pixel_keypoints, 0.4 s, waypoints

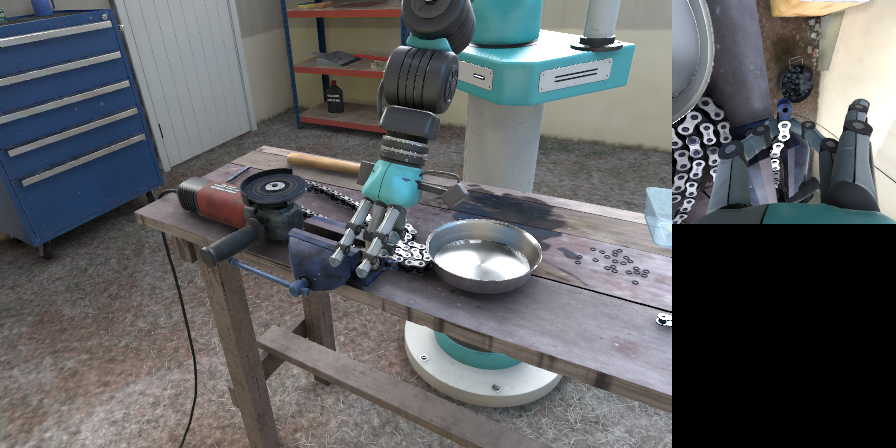R 55 43 608, -21 96 19, -56 4 -83, 6, tips 0 -12 121, 19 72 119, 0 9 123, -19 72 119. Camera 404, -8 -86 -50

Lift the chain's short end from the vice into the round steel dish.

R552341482534481479525481487t500522489i500504497m500469479r500504497
